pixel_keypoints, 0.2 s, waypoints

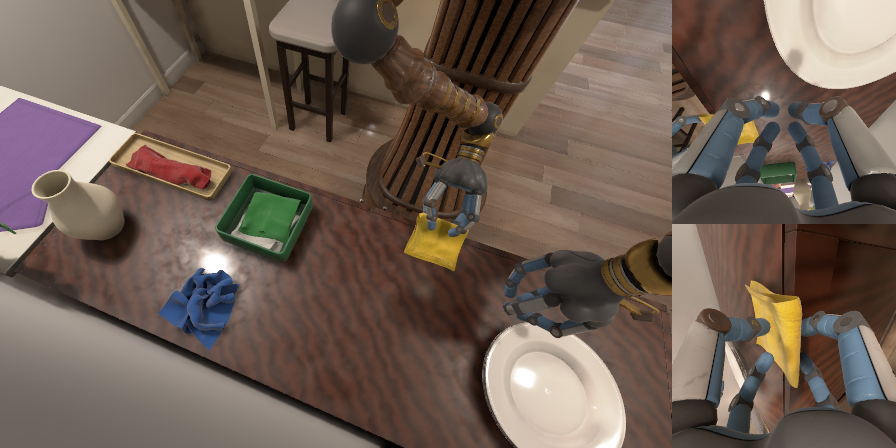R 279 7 830, -30 93 19, 80 14 58, 56, tips 0 -38 176, 37 0 176, 1 37 176, -35 0 176. L 368 159 635, -33 42 85, 36 88 -30, 24, tips 0 22 179, 22 0 179, 0 -22 179, -22 0 179. Base. Camera 745, 2 -47 -88

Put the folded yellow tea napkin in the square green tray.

R621437501596499503612505498t500502500i496500500m499496500r502500500 L738594500686630501676603499i500500500m500500500r500500500
